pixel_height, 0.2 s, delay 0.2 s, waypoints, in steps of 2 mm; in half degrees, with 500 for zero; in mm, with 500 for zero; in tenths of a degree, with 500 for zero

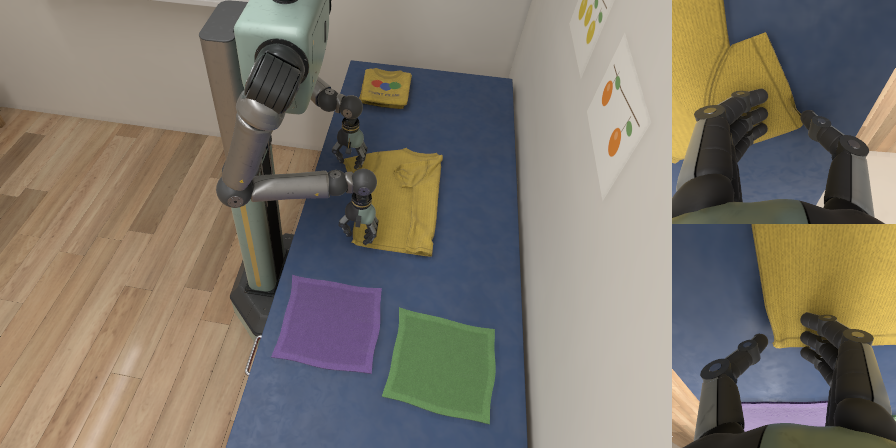R 76 1261 1015, -3 100 0, 99 3 -17, 38, tips 0 -28 145, 23 27 147, 0 27 147, -23 27 147. L 56 1263 1358, 1 100 -1, -98 1 17, 38, tips 0 29 145, 23 -27 146, 0 -27 147, -23 -27 146. Base. Camera 2071, 0 77 64, 100 0 0

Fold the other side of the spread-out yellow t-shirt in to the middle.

R357235400500500500501t500500500i500500500m500500500r500500500 L349161400500500500501t500500500i500500500m500500500r500500500 B500500500
